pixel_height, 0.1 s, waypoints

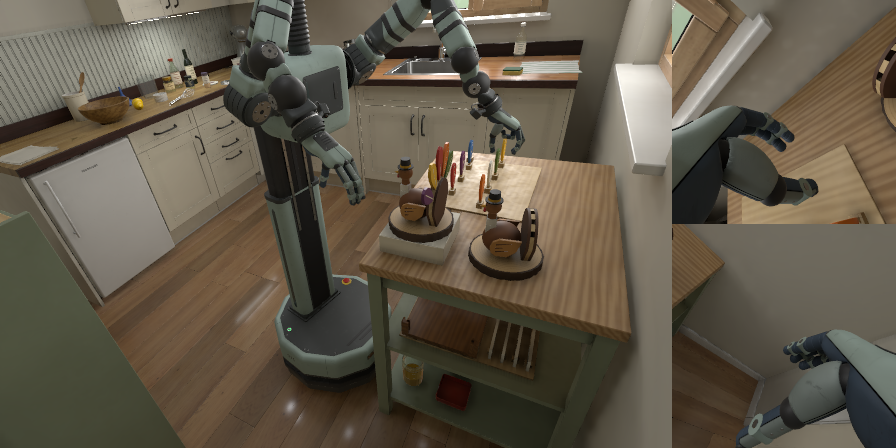R -30 345 649, 0 100 0, 73 0 -68, 81, tips 13 -10 103, 18 89 104, 3 90 105, -11 90 102. L 430 460 1008, -4 100 0, -96 -4 26, 43, tips 13 -11 105, 20 -66 106, 5 -67 105, -8 -34 55. Base. Camera 699, -6 55 83, 99 11 0

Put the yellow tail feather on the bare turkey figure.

R340188354500500500500 L504142220500509498501t500500500i500500500m500500500r500500500 B500499500
